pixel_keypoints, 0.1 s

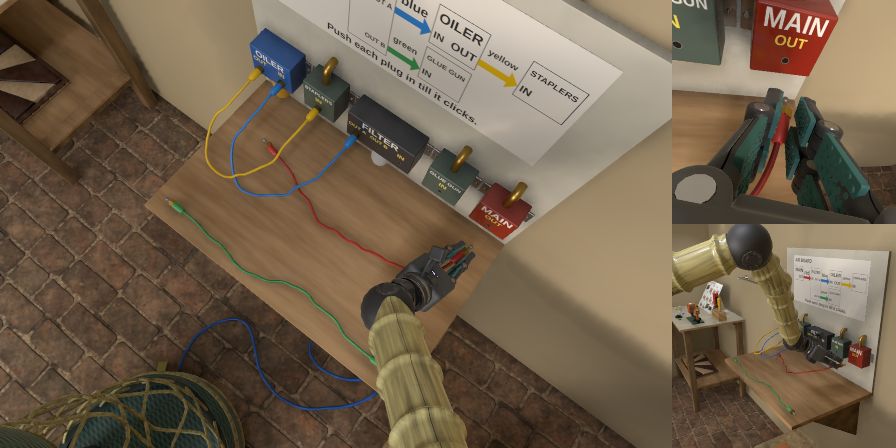R 233 65 917, 65 -31 69, 61 75 -24, 15. Camera 1851, 3 -31 -95

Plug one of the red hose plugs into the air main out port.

R599594491622541492630551496
